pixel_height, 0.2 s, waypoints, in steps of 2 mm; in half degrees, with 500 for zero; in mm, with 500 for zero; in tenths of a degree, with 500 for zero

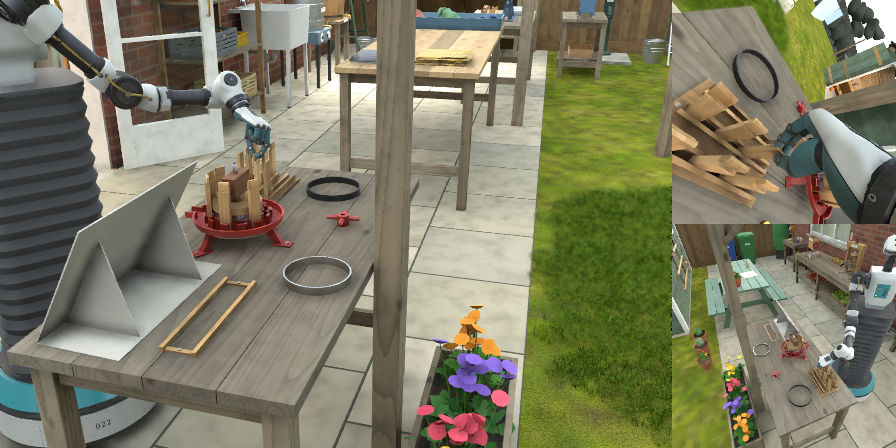R -247 618 1954, -9 94 -33, 96 0 -28, 2, tips 15 37 124, 24 54 126, 6 54 126, -10 40 62, -21 39 56. Base. Camera 1509, 0 40 92, 100 1 0

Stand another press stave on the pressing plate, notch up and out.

R255152447500500500498t501507498i499496499m500496499r500500497l501501498
